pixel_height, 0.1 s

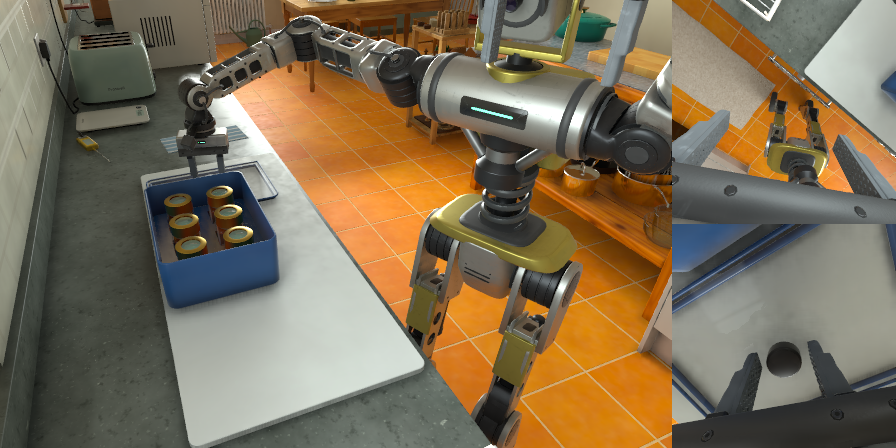R -310 567 1075, 0 100 1, -99 0 -14, 50. L 206 134 499, 0 100 0, -74 0 67, 110. Base. Camera 615, 0 54 84, 100 1 0

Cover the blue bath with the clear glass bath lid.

R208178048500500500460
